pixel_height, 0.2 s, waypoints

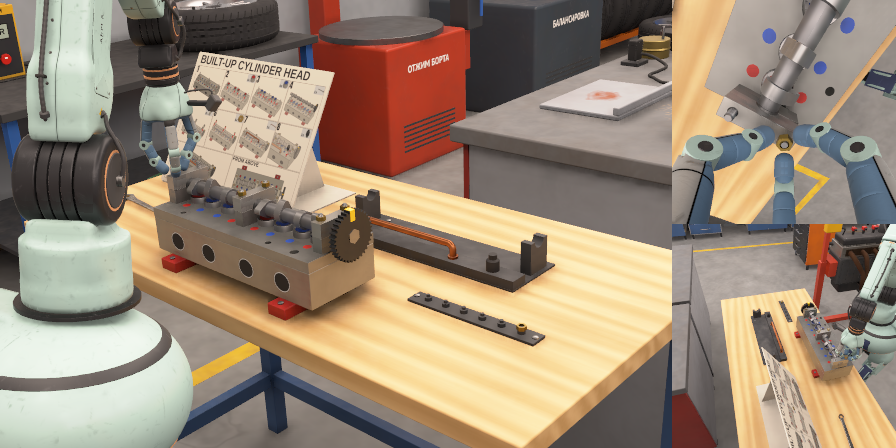R -317 490 1505, 0 100 0, -70 0 -71, 20, tips 0 -18 146, 16 9 147, -15 9 147. Base. Camera 655, -2 38 92, 100 6 0

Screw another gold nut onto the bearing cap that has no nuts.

R173165166500500500499t500501500i500500500m500500500 B500500500
